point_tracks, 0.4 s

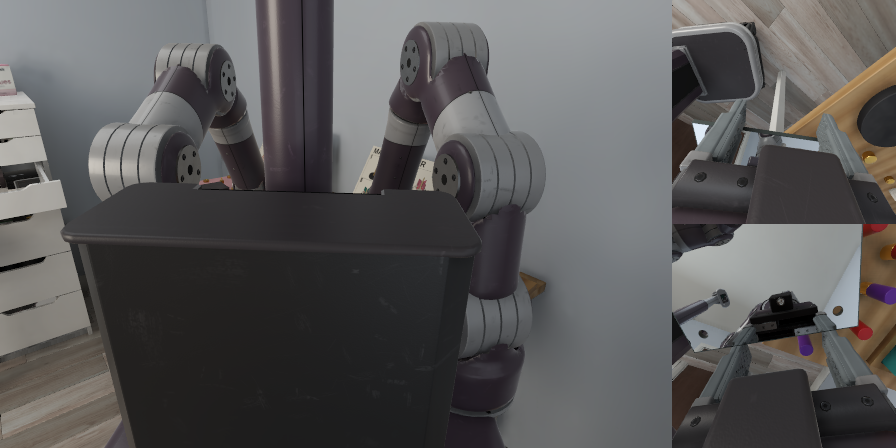R 70 164 831, -9 91 41, 32 -37 87, 80. L -145 129 898, 7 93 37, 32 -37 87, 80. Base. Camera 600, 1 -92 -40
0: (378.8, 252.9, 0.781)
1: (364.1, 321.2, 0.788)
2: (376.8, 293.5, 0.875)
10: (259.0, 231.7, 0.853)
11: (276.8, 272.5, 0.942)
12: (255.0, 296.2, 0.854)
base: (0.000, 0.000, 0.000)

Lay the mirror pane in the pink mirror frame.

0: (376.1, 250.9, 0.784)
1: (360.1, 318.4, 0.792)
2: (373.4, 291.0, 0.878)
10: (260.2, 232.5, 0.851)
11: (279.0, 273.6, 0.939)
12: (257.3, 297.3, 0.851)
base: (0.000, 0.018, 0.032)
